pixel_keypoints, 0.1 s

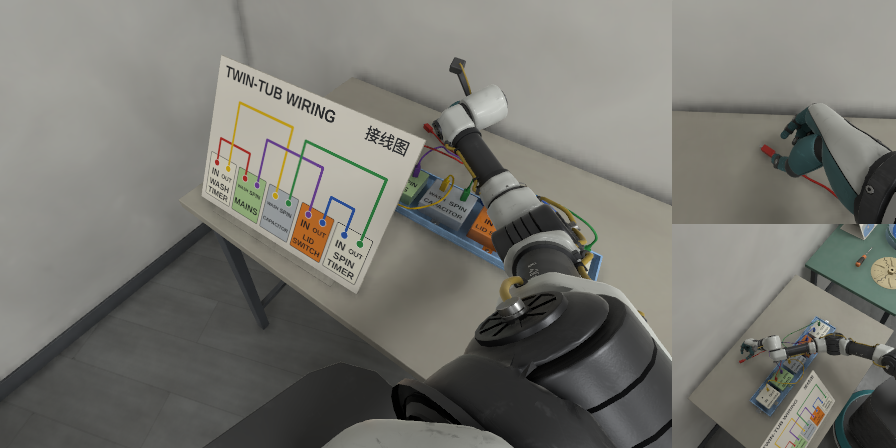R 284 -279 854, -43 9 90, 75 -51 41, 16, tips 15 25 125, 15 69 125, 7 43 74, -10 40 66, -22 39 59. Base. Camera 557, 3 -60 -80

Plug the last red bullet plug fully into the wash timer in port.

R632322529594352528600347524t500500500i500500500m500500500r500500499l500500500 B500500500
